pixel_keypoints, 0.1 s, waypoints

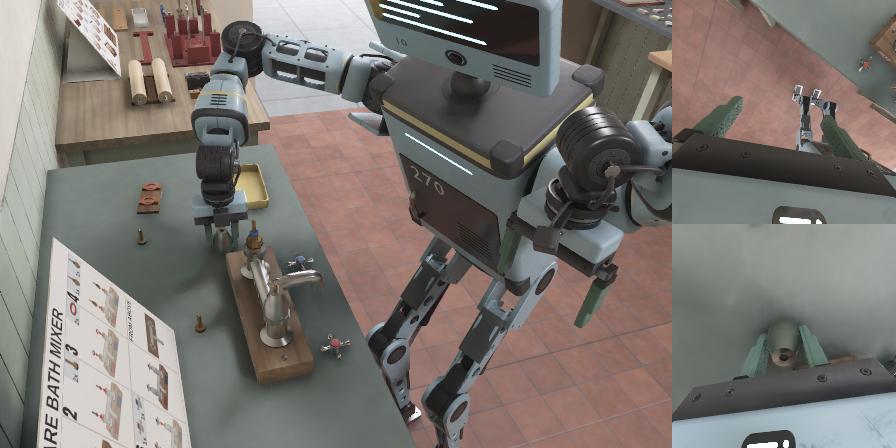R -252 41 1278, -6 79 61, 96 -12 24, 42. L 267 83 741, -5 79 62, -62 -51 60, 110. Base. Camera 850, 5 -79 -62

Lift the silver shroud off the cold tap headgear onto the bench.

R383461500369530498405522502 L733484500 B500500500
